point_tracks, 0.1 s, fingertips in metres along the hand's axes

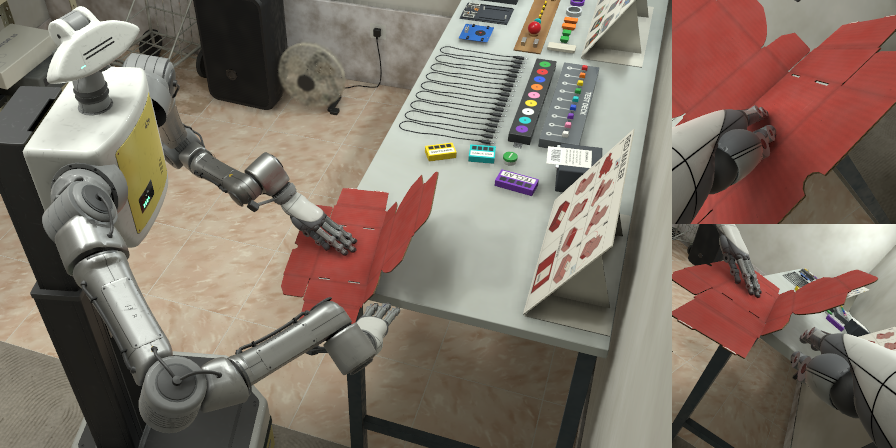R 68 277 1744, 11 62 78, 32 -76 57, 39, tips 30 105 101, 29 155 104, 5 165 110, -19 156 105. L -63 61 2095, 10 77 63, -89 -21 40, 39, tips 31 -107 98, 29 -155 105, 9 -168 107, -19 -157 105. Base. Camera 2240, -4 -74 -67
0: (362.6, 323.1, 1.651)
1: (362.9, 364.8, 1.727)
2: (371.1, 341.2, 1.761)
3 thumb: (0.030, 0.105, 0.101)
4 index: (0.029, 0.155, 0.104)
5 middle: (0.005, 0.165, 0.110)
6 ring: (-0.019, 0.156, 0.105)
10: (304.5, 210.0, 2.019)
11: (300.4, 244.2, 2.107)
12: (320.6, 249.2, 2.083)
13 thumb: (0.031, -0.107, 0.098)
14 index: (0.029, -0.155, 0.105)
15 middle: (0.009, -0.168, 0.107)
16 ring: (-0.019, -0.157, 0.105)
base: (0.000, 0.000, 0.000)

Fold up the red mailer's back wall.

0: (362.8, 323.0, 1.652)
1: (363.1, 364.7, 1.728)
2: (371.3, 341.1, 1.761)
4 index: (0.030, 0.155, 0.105)
5 middle: (0.005, 0.166, 0.110)
10: (306.4, 212.5, 2.026)
11: (300.0, 245.5, 2.114)
12: (320.2, 251.2, 2.093)
13 thumb: (0.029, -0.100, 0.105)
14 index: (0.029, -0.156, 0.104)
15 middle: (0.005, -0.154, 0.121)
16 ring: (-0.019, -0.156, 0.105)
